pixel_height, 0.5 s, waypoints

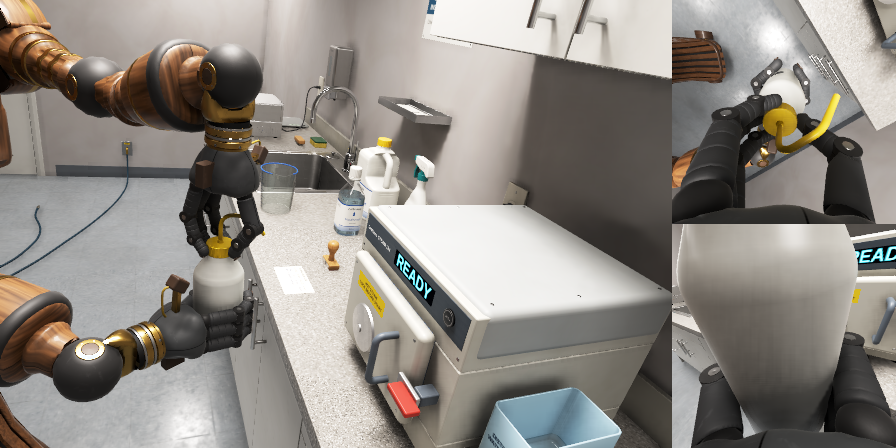R -96 444 624, 64 3 77, 77 0 -64, 21, tips 0 -23 142, 23 15 144, 0 15 144, -23 16 144. L -118 321 593, 0 100 0, 89 0 -45, 32, tips 0 21 144, 23 -11 146, 0 -29 146, -23 -15 146. Camera 626, 6 41 91, 99 -14 0

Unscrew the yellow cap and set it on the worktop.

R235302184500500500485t500524490i500490497m500490497r500488497 L221242306500500500485t500471486i500510496m500520494r500517493
